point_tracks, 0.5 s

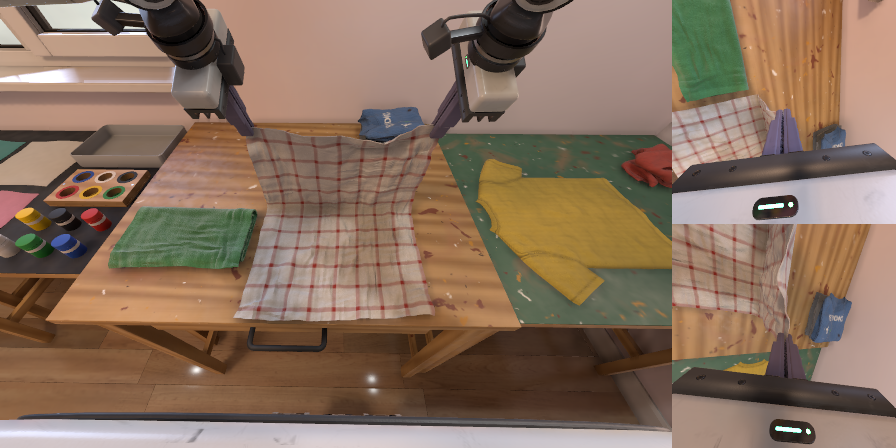R 192 -178 458, 1 19 98, -3 -98 19, 2. L -172 -184 462, 1 20 98, 1 -98 19, 2. Base. Camera 1303, 0 -63 -77
0: (471.7, 79.2, 0.340)
1: (437.5, 133.7, 0.455)
2: (436.2, 123.2, 0.460)
10: (212.6, 76.8, 0.345)
11: (245.1, 121.1, 0.465)
12: (244.1, 131.5, 0.460)
base: (0.000, 0.000, 0.000)

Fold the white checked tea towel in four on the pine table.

0: (484.9, 104.1, 0.304)
1: (446.3, 166.1, 0.412)
2: (443.8, 155.6, 0.420)
10: (196.0, 102.0, 0.306)
11: (234.9, 152.9, 0.423)
12: (232.6, 165.0, 0.414)
